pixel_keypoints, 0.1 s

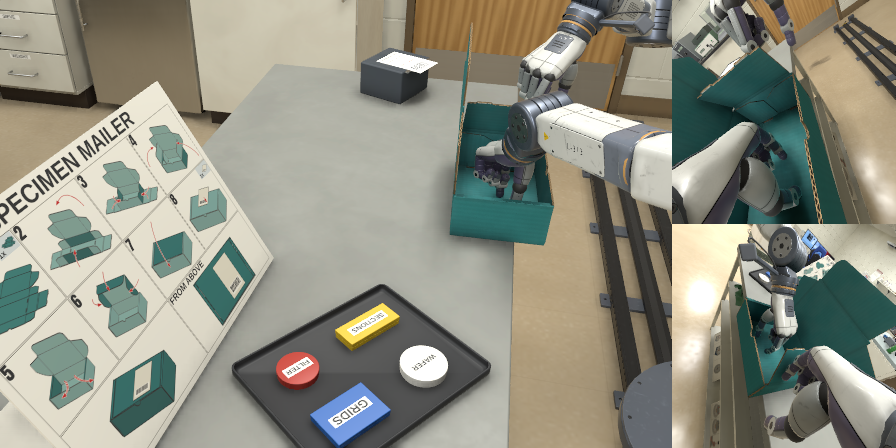R 366 -193 1137, -7 85 53, -77 29 -57, 35, tips 15 11 125, 15 80 126, 6 44 74, -10 41 66, -21 39 60. L 282 -42 1074, -1 82 58, 10 57 -81, 25, tips 15 -19 124, 15 -73 125, 6 -44 74, -10 -40 66, -22 -40 59. Base. Camera 1374, 0 -82 -57

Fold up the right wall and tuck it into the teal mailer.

R713242487707333494692350488t500500500i501503500m500500500r501500500l501500501 L678374504672483500662458506t500505501i500495500m500500500r500500500l500500500 B500500500
